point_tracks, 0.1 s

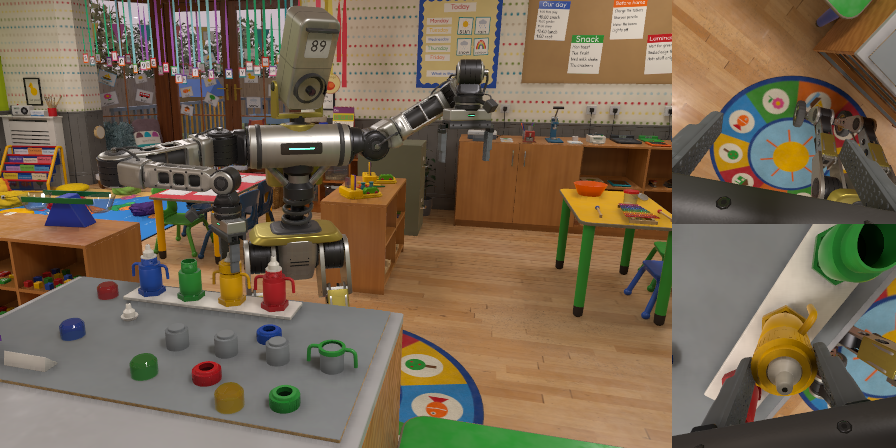R -262 99 1314, -1 96 27, -54 -23 81, 54. L 329 -172 1360, 0 96 27, -98 6 -20, 110. Base. Camera 571, 0 -96 -27
0: (226.6, 216.0, 1.282)
1: (234.8, 267.3, 1.284)
2: (223.4, 258.6, 1.344)
10: (466.5, 108.1, 1.328)
11: (439.5, 156.7, 1.347)
12: (486.6, 155.2, 1.373)
base: (0.000, 0.000, 0.000)

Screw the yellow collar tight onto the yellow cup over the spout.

0: (226.6, 216.0, 1.282)
1: (233.4, 267.1, 1.286)
2: (224.8, 258.7, 1.343)
10: (466.5, 108.1, 1.327)
11: (439.5, 156.7, 1.346)
12: (486.6, 155.2, 1.373)
